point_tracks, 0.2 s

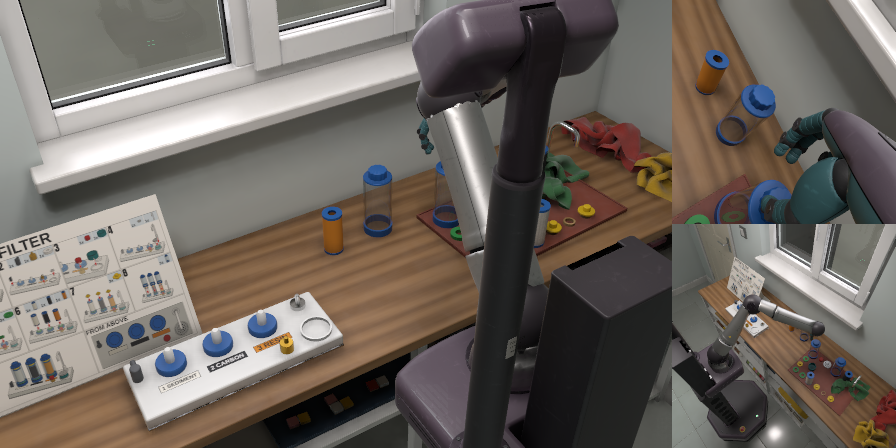R 232 -164 1587, 4 80 60, -90 -23 36, 42, tips 15 18 124, 24 75 125, 6 75 125, -10 40 66, -22 39 60. Base. Camera 1868, -4 -79 -61
0: (443.6, 99.0, 1.515)
1: (454.4, 151.0, 1.576)
2: (427.5, 145.6, 1.598)
3: (0.015, 0.018, 0.124)
4: (0.024, 0.075, 0.125)
5: (0.006, 0.075, 0.125)
6: (-0.010, 0.040, 0.066)
7: (-0.022, 0.039, 0.060)
base: (0.000, 0.000, 0.000)

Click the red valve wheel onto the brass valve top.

0: (463.8, 89.5, 1.547)
1: (473.4, 141.3, 1.606)
2: (447.4, 135.4, 1.631)
5: (0.006, 0.076, 0.125)
7: (-0.021, 0.039, 0.060)
